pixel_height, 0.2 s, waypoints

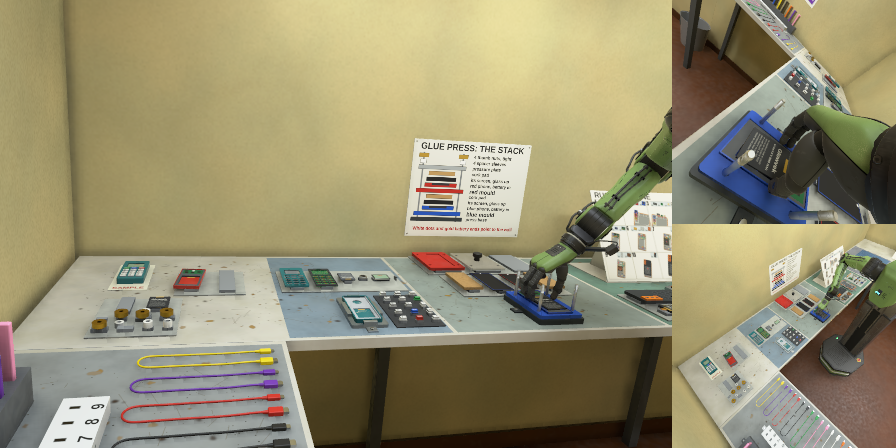R 559 437 1216, -6 99 11, -97 -3 -24, 55, tips 13 8 124, 22 77 124, 6 81 125, -10 43 57. Base. Camera 478, 2 23 97, 100 -7 0

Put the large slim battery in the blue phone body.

R542291050501500499506t501498500i502509502m500500500r500500500 B500500500
